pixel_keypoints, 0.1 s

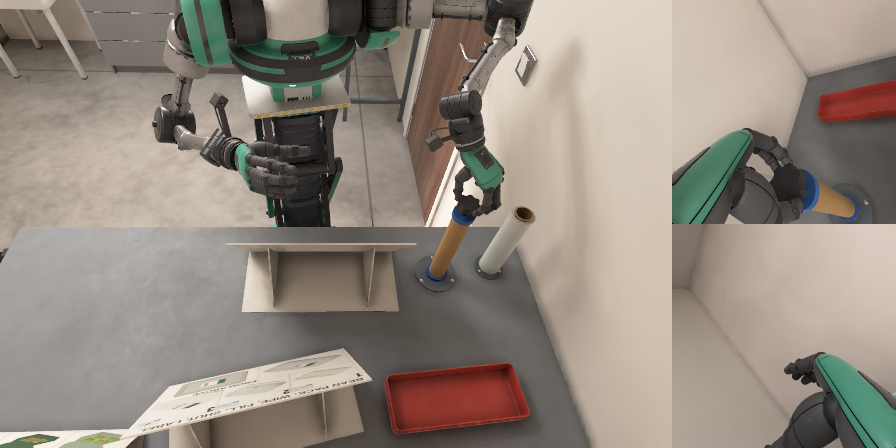R -69 -113 704, 99 5 -13, -14 48 -86, 96, tips 15 -12 123, 21 106 124, 4 106 125, -13 107 122, -28 104 102. L 298 -47 884, -5 60 80, -69 -59 41, 37, tips 16 -21 124, 25 -72 125, 5 -74 125, -10 -42 56, -22 -42 51. Base. Camera 987, 4 -60 -80

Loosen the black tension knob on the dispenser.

R398403500469390500454424500 L650411502623465493641471512t503458483i497522494m500522492r500500500l501501500
